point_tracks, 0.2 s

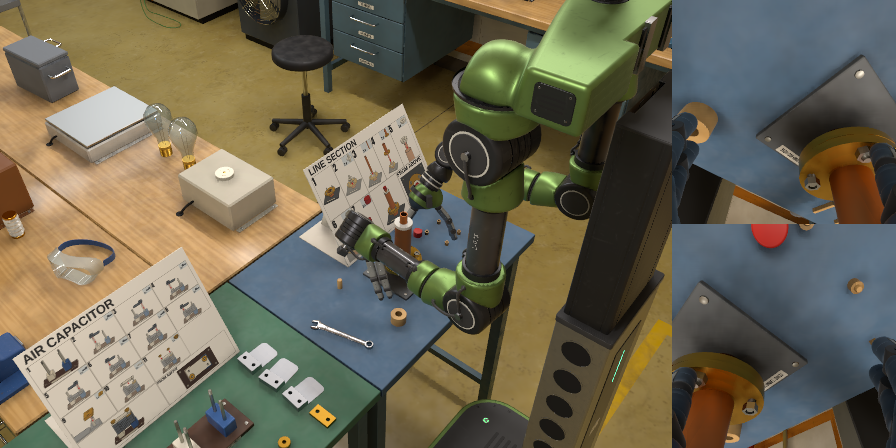R 246 34 1833, 7 92 40, 99 -11 8, 126, tips 0 -77 144, 12 74 146, -12 74 147. L 123 125 1736, 34 70 62, 2 -67 74, 126, tips 0 77 145, 12 -74 147, -12 -74 146. Base. Camera 2200, -4 -75 -66
0: (424.7, 194.3, 1.786)
1: (398.9, 238.3, 1.828)
2: (451.5, 232.5, 1.839)
3: (0.000, -0.077, 0.144)
4: (0.012, 0.074, 0.146)
5: (-0.012, 0.074, 0.147)
10: (368.1, 239.6, 1.661)
11: (381.7, 251.8, 1.790)
12: (383.5, 292.8, 1.682)
13: (0.000, 0.077, 0.145)
14: (0.012, -0.074, 0.147)
15: (-0.012, -0.074, 0.146)
base: (0.000, 0.000, 0.000)

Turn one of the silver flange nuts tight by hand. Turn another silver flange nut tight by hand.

0: (424.0, 192.0, 1.794)
1: (399.1, 236.1, 1.836)
2: (451.1, 229.8, 1.847)
3: (0.000, -0.067, 0.148)
5: (-0.012, 0.074, 0.146)
10: (372.7, 239.2, 1.664)
11: (386.5, 251.9, 1.792)
12: (387.7, 292.6, 1.683)
13: (0.000, 0.076, 0.145)
14: (0.012, -0.073, 0.146)
base: (0.000, 0.000, -0.001)
